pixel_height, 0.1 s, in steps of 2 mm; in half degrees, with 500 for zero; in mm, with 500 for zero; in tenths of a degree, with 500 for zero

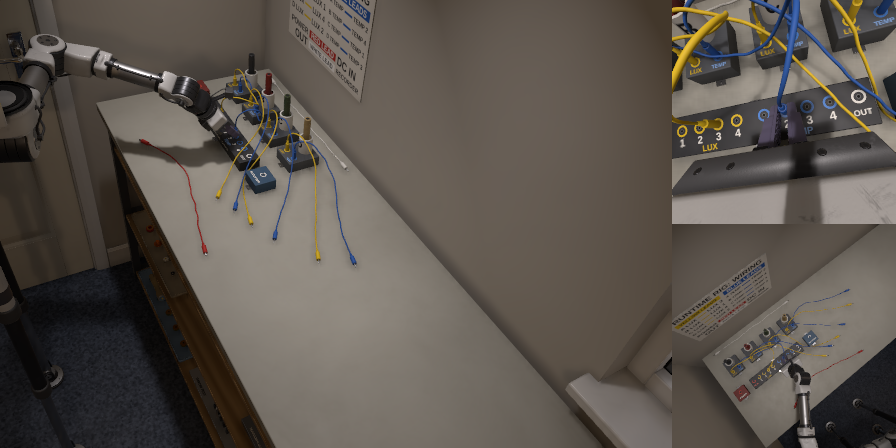R -193 1142 1556, 54 78 31, 51 0 -86, 11. Base. Camera 2047, 7 69 72, 99 -10 0

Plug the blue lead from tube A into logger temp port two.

R232131452500500500511
